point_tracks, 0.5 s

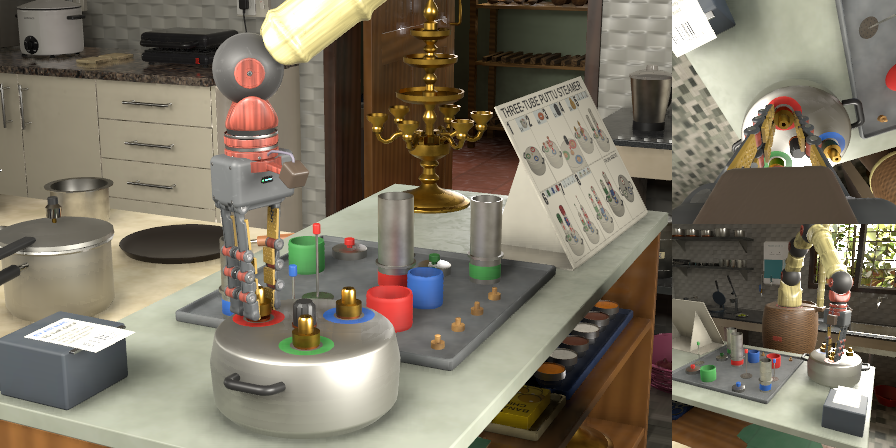R -95 88 1366, 2 96 27, 73 -20 65, 30. Base. Camera 571, -1 -96 -26
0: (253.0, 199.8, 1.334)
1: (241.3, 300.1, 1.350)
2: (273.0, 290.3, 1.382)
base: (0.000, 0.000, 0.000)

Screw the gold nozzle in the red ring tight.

0: (252.5, 200.1, 1.334)
1: (239.8, 293.8, 1.373)
2: (273.5, 297.1, 1.359)
